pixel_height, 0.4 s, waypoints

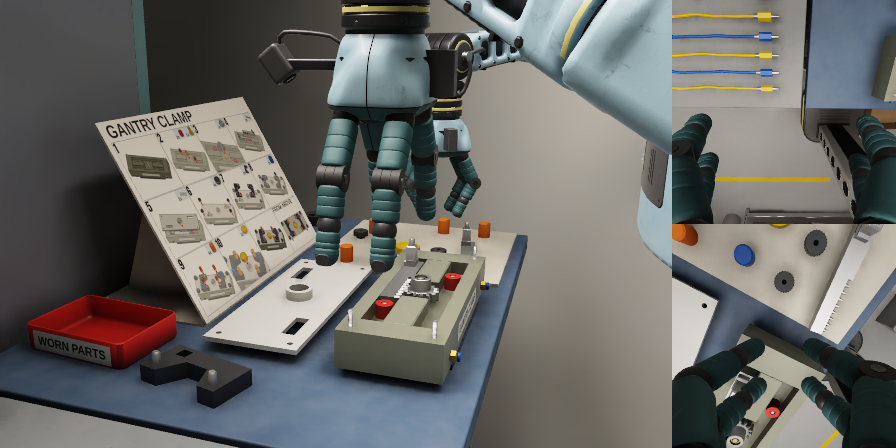R 156 250 1016, 1 100 0, 98 -1 18, 30, tips 19 -23 131, 19 23 131, -19 23 131, -19 -23 131. L 33 132 485, 0 100 0, 33 0 94, 112, tips 19 66 131, 19 -66 131, -19 -66 131, -19 66 131. Base. Camera 370, 0 26 96, 100 0 0

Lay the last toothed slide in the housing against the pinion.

R445204109499578490499i500500500m500500500r500500500 L381222238500500500500 B500500500
